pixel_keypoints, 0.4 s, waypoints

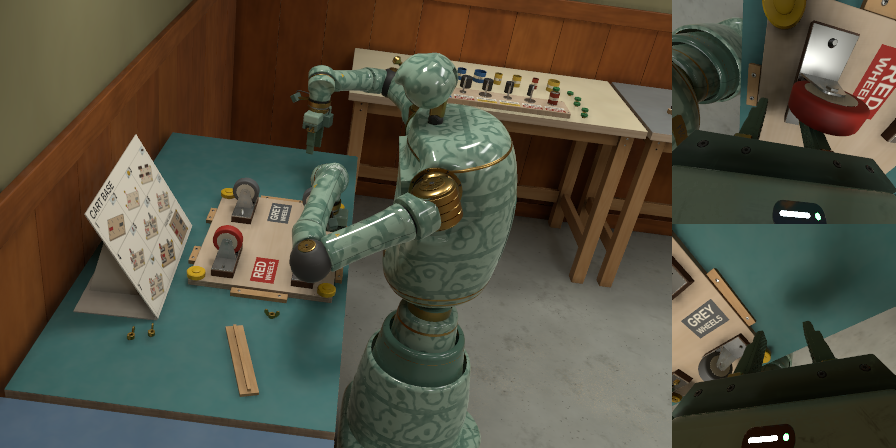R -68 -237 2203, -12 86 50, 35 -44 83, 52. L -37 69 1865, -11 85 51, -99 -13 0, 45. Base. Camera 1073, 12 -86 -50

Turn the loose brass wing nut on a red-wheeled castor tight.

R481328500473389500481377500 L488476498470533498498537499 B500500500
